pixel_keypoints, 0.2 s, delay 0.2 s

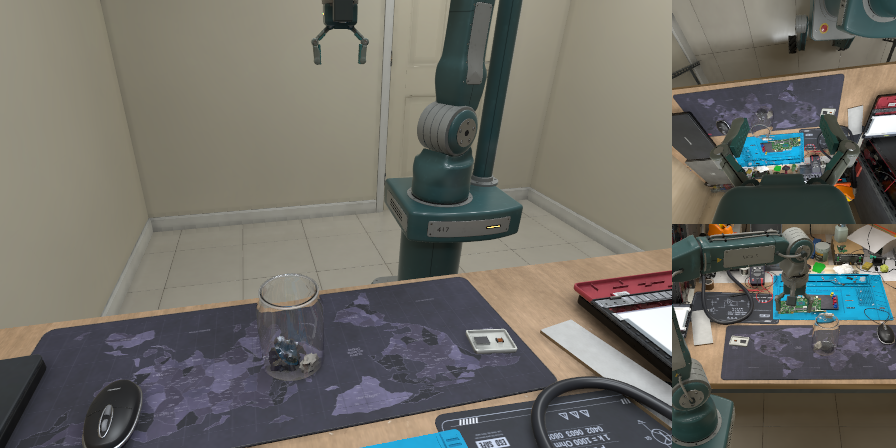R 7 -295 755, 0 90 44, 99 -6 12, 70. Camera 1232, 0 -90 -44

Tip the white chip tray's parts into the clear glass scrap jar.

R510161487485272490534272488
